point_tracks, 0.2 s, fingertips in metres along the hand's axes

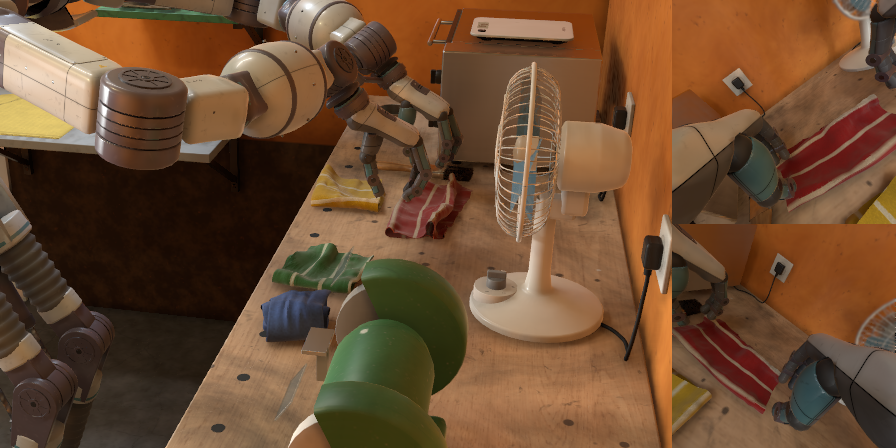R 104 -66 1738, 2 91 42, 100 2 -8, 32, tips 21 32 153, 30 85 154, 6 84 155. L 188 -135 1952, 8 92 38, -95 -5 32, 32, tips 22 -32 153, 30 -84 154, 6 -85 154. Base. Camera 1614, 1 -91 -42
0: (393.0, 123.4, 1.687)
1: (378.1, 186.2, 1.740)
2: (407.1, 186.6, 1.735)
3 thumb: (0.021, 0.032, 0.153)
4 index: (0.030, 0.085, 0.154)
5 middle: (0.006, 0.084, 0.155)
10: (424.8, 99.8, 1.907)
11: (414.7, 156.6, 1.961)
12: (439.8, 157.4, 1.944)
13 thumb: (0.022, -0.032, 0.153)
14 index: (0.030, -0.084, 0.154)
15 middle: (0.006, -0.085, 0.154)
base: (0.000, 0.000, 0.000)

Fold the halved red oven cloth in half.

0: (392.3, 131.9, 1.707)
1: (378.2, 193.7, 1.759)
2: (406.8, 194.2, 1.754)
10: (419.3, 104.3, 1.913)
11: (409.1, 160.7, 1.967)
12: (434.1, 161.7, 1.950)
13 thumb: (0.022, -0.031, 0.153)
14 index: (0.030, -0.085, 0.154)
15 middle: (0.006, -0.084, 0.154)
